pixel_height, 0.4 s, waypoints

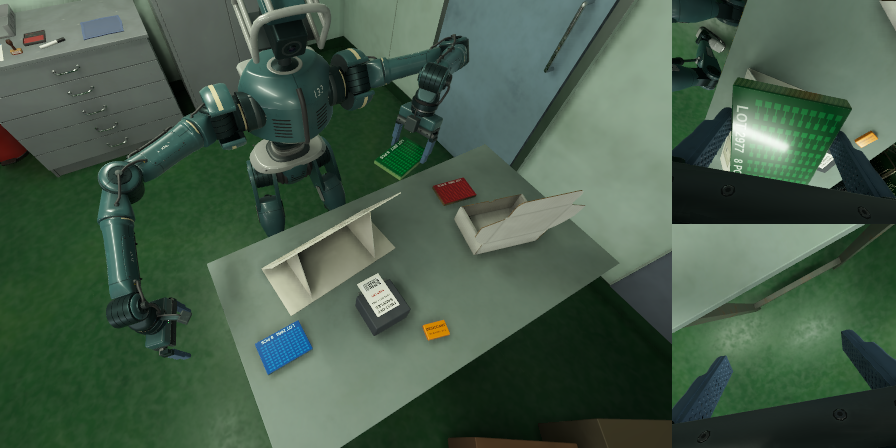R -390 882 238, 20 98 4, 24 0 -97, 110. L 221 669 706, -12 98 -18, 71 -4 -70, 95. Base. Camera 988, 1 83 55, 100 -1 0

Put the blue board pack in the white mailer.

R184332105500500500500 L408149320500500500492 B500538616
